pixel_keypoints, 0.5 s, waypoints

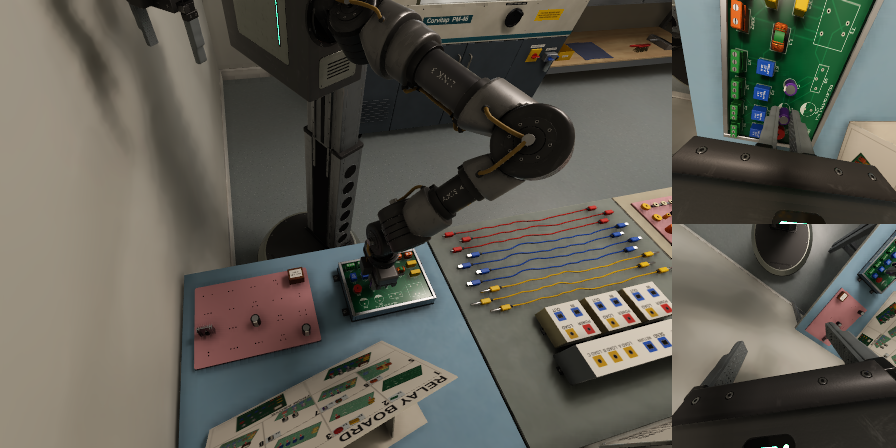R -299 -330 603, -5 60 80, 88 41 -25, 110. L 98 148 834, -5 60 80, 24 78 -57, 15. Camera 813, 5 -60 -80

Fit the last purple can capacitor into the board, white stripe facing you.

R312128500313221500366249500 L544549504539591506536577501
